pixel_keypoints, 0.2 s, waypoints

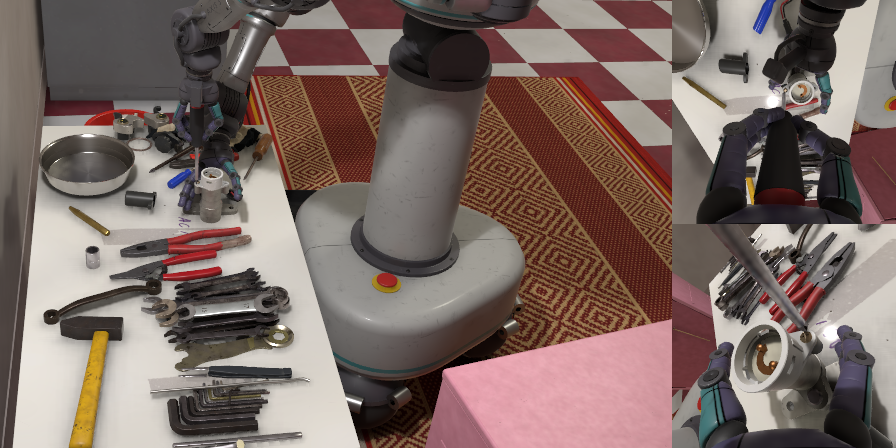R -193 -39 1386, -5 91 -42, -91 13 40, 83, tips 0 -49 96, 8 48 97, -8 48 97. L -206 -133 1333, -11 80 59, 99 9 7, 7, tips 0 11 95, 8 -5 94, -8 -11 96. Camera 838, 11 -81 -58

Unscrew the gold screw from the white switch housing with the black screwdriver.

R383361500t500500500i500500500m500500500 L364256500368363503355367497t500480489i500510495m500522488
